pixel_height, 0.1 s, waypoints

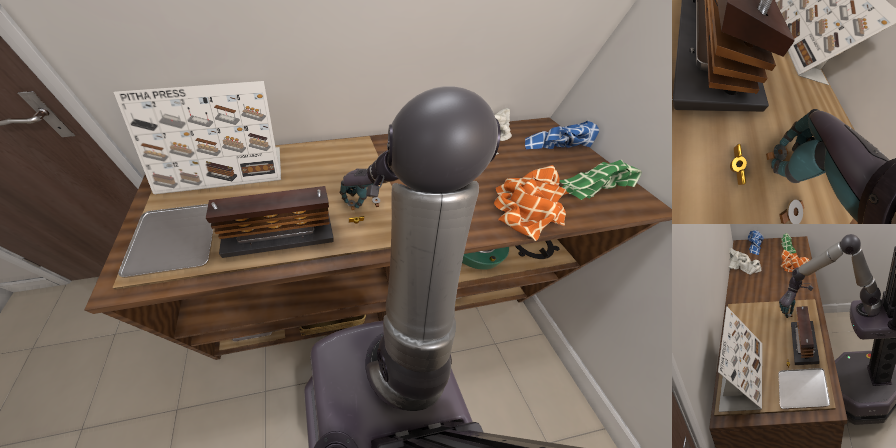R 51 569 522, -2 100 1, -86 -3 51, 11, tips 15 29 125, 15 67 126, 6 44 74, -10 40 66, -22 39 60. Base. Camera 599, 0 80 61, 100 0 0

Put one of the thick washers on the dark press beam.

R351201029500500500489t500504498i501494499m500500498r500500498l501500498 B500501500
